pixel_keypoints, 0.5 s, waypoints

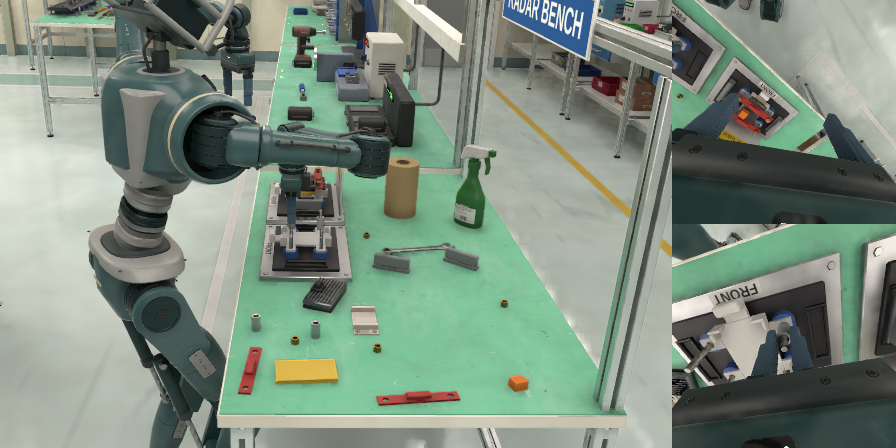R -110 -18 1817, -3 92 40, -1 -40 92, 16. L -263 -342 1958, -3 92 39, -54 -34 77, 110. Base. Camera 1619, 3 -92 -39

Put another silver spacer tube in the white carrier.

R455421501455495497456483504 L401242500 B500500500
